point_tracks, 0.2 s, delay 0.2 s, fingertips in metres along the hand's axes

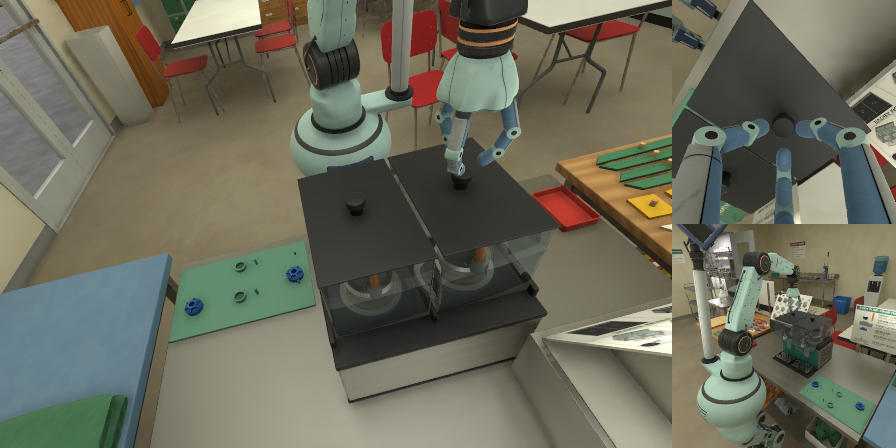R 190 -97 481, 14 70 70, 40 61 -68, 35, tips 0 -28 145, 21 12 144, -21 12 144. Base. Camera 1418, -15 -70 -70
0: (478.1, 73.9, 0.397)
1: (452.6, 148.6, 0.500)
2: (477.6, 166.1, 0.462)
3 thumb: (0.000, -0.028, 0.145)
4 index: (0.021, 0.012, 0.144)
5 middle: (-0.021, 0.012, 0.144)
base: (0.000, 0.000, 0.000)

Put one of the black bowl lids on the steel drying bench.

0: (474.4, 93.7, 0.414)
1: (447.5, 159.7, 0.522)
2: (477.9, 182.5, 0.475)
3 thumb: (0.000, -0.033, 0.147)
4 index: (0.029, 0.016, 0.147)
5 middle: (-0.029, 0.016, 0.147)
